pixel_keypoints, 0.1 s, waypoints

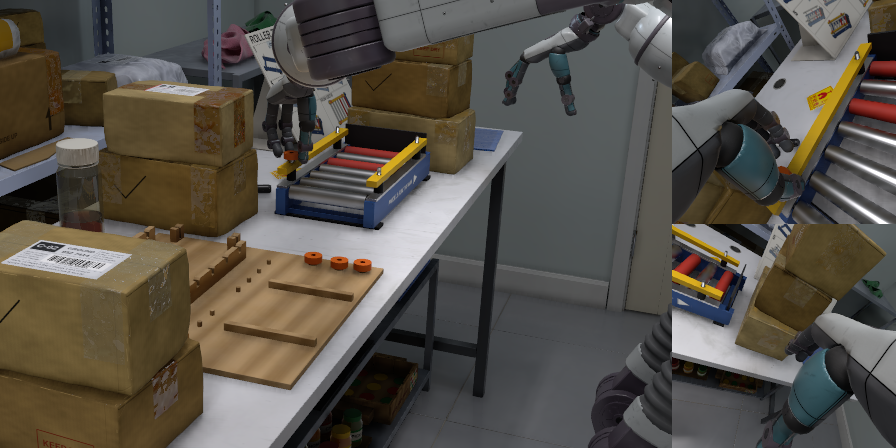R 435 -260 2070, -3 94 34, -80 -23 55, 119, tips 21 -14 152, 30 130 154, 6 130 155. L -86 -143 1856, -2 94 34, 57 29 -76, 36, tips 28 -27 154, 34 -83 154, 9 -85 155. Base. Camera 617, 3 -94 -34

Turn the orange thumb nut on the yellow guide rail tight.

R707233499731325499672309499t500500500i500500500m500500500 L458302482462400485451392479t492495499i500499500m500500500 B501500501
